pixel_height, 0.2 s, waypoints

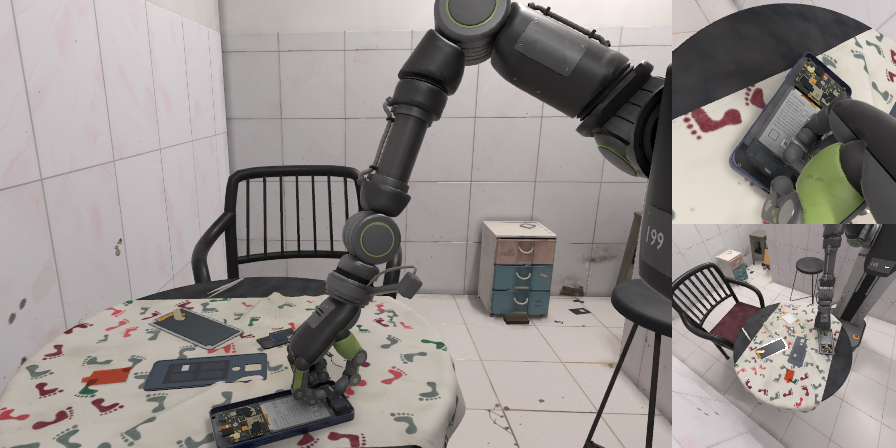R -10 375 539, 22 98 -3, -92 19 -35, 7, tips 18 34 98, 21 63 97, 6 50 65, -12 47 58, -26 45 53. Camera 383, 0 26 97, 100 1 0

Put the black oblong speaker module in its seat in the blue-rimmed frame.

R330396009500500500497t501502499i500499500m500500500r500500499l500500500
